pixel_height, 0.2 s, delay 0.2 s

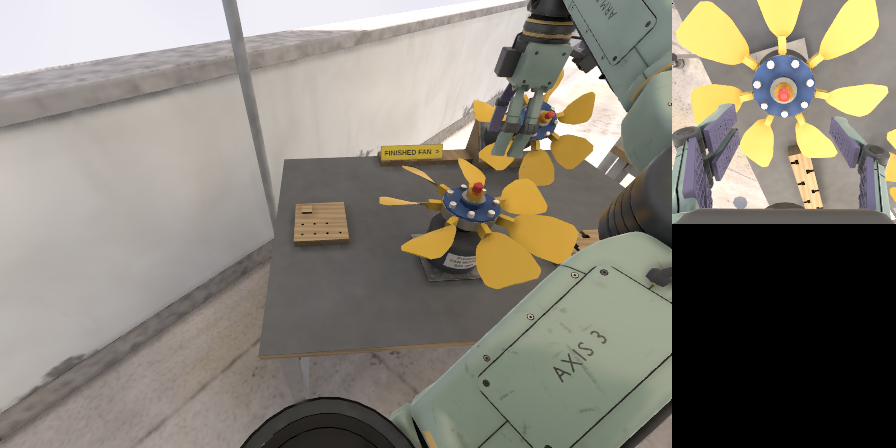R 300 224 469, 0 100 0, 20 0 98, 90. Base. Camera 559, 0 69 73, 100 0 0

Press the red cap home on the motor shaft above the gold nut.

done
